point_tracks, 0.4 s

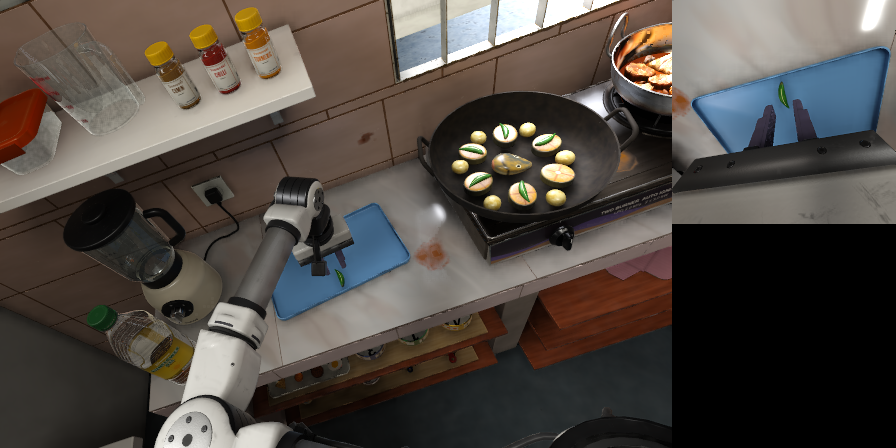R -5 86 793, 24 58 78, -92 40 -1, 26. Base. Camera 1382, -24 -58 -78
0: (316.6, 232.1, 0.699)
1: (342.7, 259.9, 0.793)
2: (322.7, 268.7, 0.793)
base: (0.000, 0.000, 0.000)

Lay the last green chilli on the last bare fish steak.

0: (321.6, 238.5, 0.717)
1: (346.5, 264.9, 0.811)
2: (326.8, 273.5, 0.811)
